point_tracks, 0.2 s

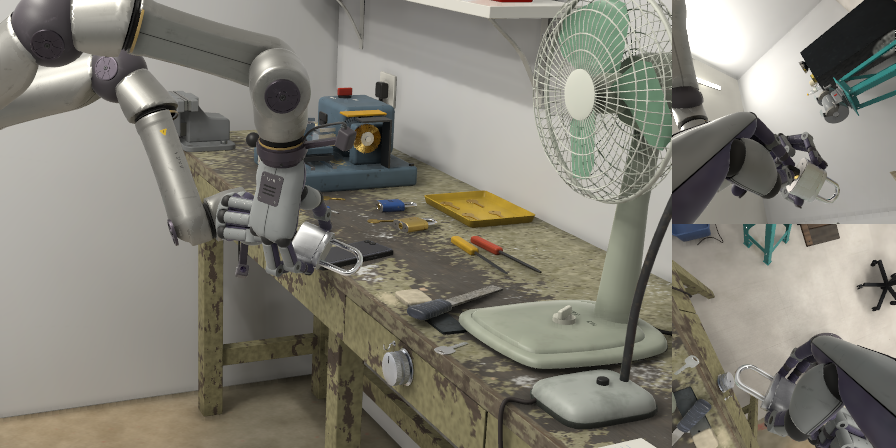R -33 28 1537, 36 44 82, -46 85 -25, 50, tips 17 18 137, 25 84 138, 6 84 138, -11 28 70. L -74 13 1565, 77 11 -62, 62 9 78, 0, tips 15 -44 136, 23 -57 138, 5 -32 80, -11 -28 71. Camera 608, 3 -96 -28
0: (275.8, 204.0, 1.439)
1: (323.1, 222.2, 1.546)
2: (299.3, 265.5, 1.529)
3: (0.017, 0.018, 0.137)
4: (0.025, 0.084, 0.138)
5: (0.006, 0.084, 0.138)
6: (-0.011, 0.028, 0.070)
10: (221.2, 222.7, 1.640)
11: (286.9, 232.9, 1.573)
12: (277.6, 231.7, 1.557)
13: (0.015, -0.044, 0.136)
14: (0.023, -0.057, 0.138)
15: (0.005, -0.032, 0.080)
16: (-0.011, -0.028, 0.071)

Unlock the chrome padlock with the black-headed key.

0: (282.6, 191.2, 1.446)
1: (321.5, 227.2, 1.549)
2: (301.3, 258.7, 1.527)
3: (0.018, 0.052, 0.128)
4: (0.024, 0.067, 0.134)
5: (0.005, 0.067, 0.133)
10: (224.1, 218.6, 1.642)
11: (287.6, 231.7, 1.572)
12: (277.6, 232.6, 1.557)
13: (0.023, -0.074, 0.122)
14: (0.021, -0.027, 0.120)
15: (0.005, -0.032, 0.079)
